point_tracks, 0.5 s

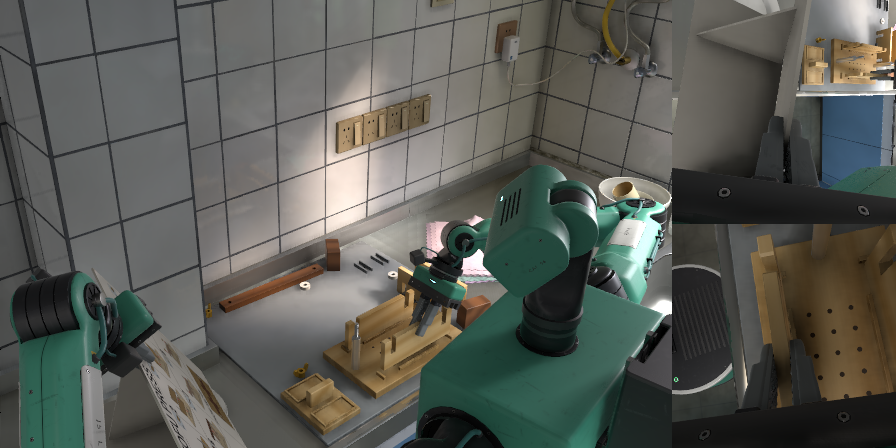R 171 219 1545, -41 90 12, -64 -38 66, 11. L -252 172 949, 18 40 90, 76 -63 13, 3. Base. Camera 1048, 1 -87 -49
0: (440.9, 276.0, 1.531)
1: (421.8, 330.6, 1.534)
2: (411.1, 323.6, 1.555)
10: (96.8, 331.7, 0.841)
11: (147.4, 350.4, 0.951)
12: (133.4, 361.9, 0.948)
base: (0.000, 0.000, 0.000)

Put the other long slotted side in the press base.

0: (441.4, 277.0, 1.534)
1: (420.4, 330.2, 1.541)
2: (413.4, 325.6, 1.554)
10: (96.2, 331.8, 0.841)
11: (146.4, 350.7, 0.950)
12: (133.9, 361.0, 0.948)
